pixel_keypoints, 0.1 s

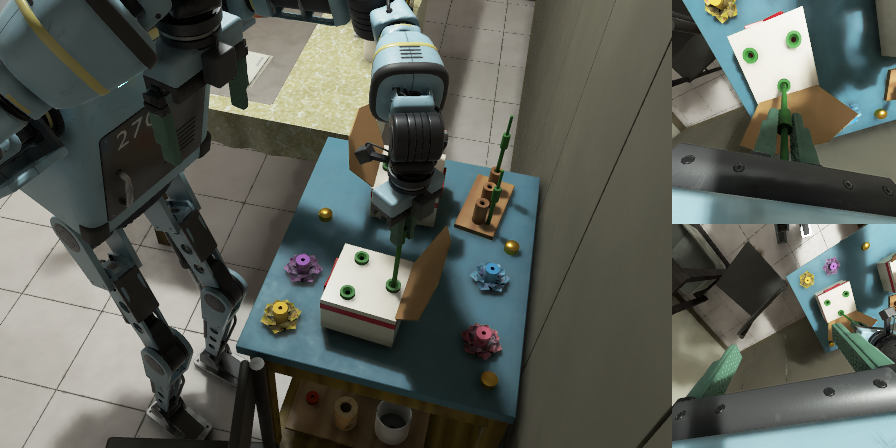R -151 -117 770, -1 67 74, 54 -62 57, 110. L 110 17 1088, -2 68 74, 77 -46 44, 15. Base. Camera 1055, 1 -67 -74

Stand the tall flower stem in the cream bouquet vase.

R355217500 L572436500577502504552526495 B500500500
